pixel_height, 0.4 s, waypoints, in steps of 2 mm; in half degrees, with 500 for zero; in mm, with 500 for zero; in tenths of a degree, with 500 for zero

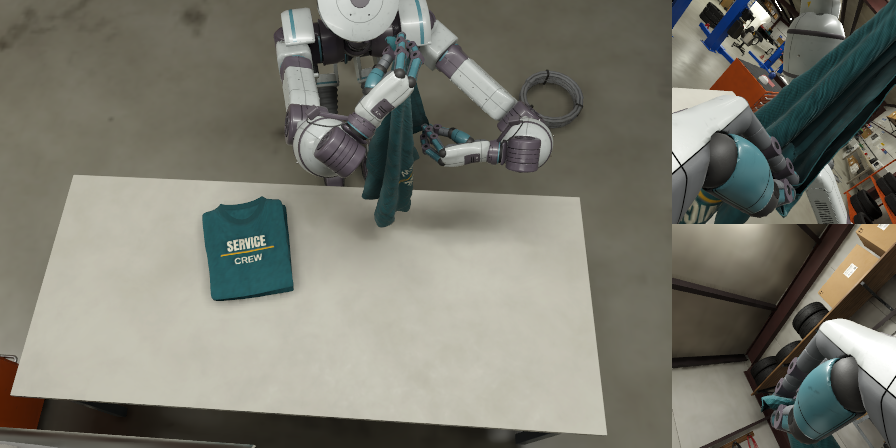R 101 942 832, 26 -9 96, 72 -65 -26, 0, tips 20 46 153, 30 64 155, 5 61 155. L 200 1323 874, -64 20 74, 75 0 66, 0, tips 20 -49 153, 30 -59 154, 7 -58 153. Base. Camera 2638, -3 91 42, 100 3 0

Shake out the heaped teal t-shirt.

R389048844492531510500t505533486i499478490m502489494 L447126667481482489500t506468486i498520490m500508495 B500500500
